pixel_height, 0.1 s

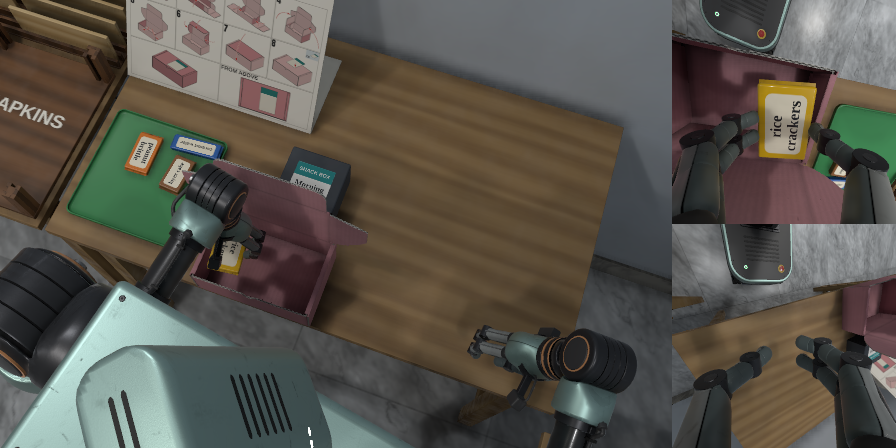R 246 1095 202, -37 91 20, -80 -42 43, 26, tips 0 -22 145, 12 21 146, -12 21 147. L -189 1165 413, -7 100 2, -98 -7 20, 53, tips 0 35 145, 12 -35 146, -12 -35 146. Base. Camera 1279, 0 93 36, 100 0 0

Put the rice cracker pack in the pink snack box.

R490354183500500500501i500500500m500500500 L244252078499516501485t500486497i500511498m500512498 B500500500
